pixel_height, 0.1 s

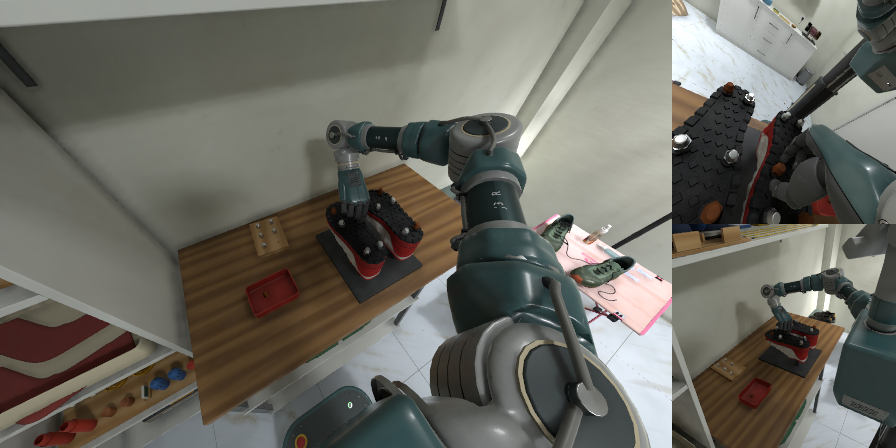R 63 483 455, 1 100 0, 25 0 -97, 15, tips 15 26 125, 15 68 125, 6 43 74, -10 40 66, -21 39 60. Base. Head -30 49. Camera 678, 0 76 65, 100 0 0

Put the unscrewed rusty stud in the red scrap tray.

R357213194500558500499t500500500i500500500m500500500r500500500l500500500 B500500500
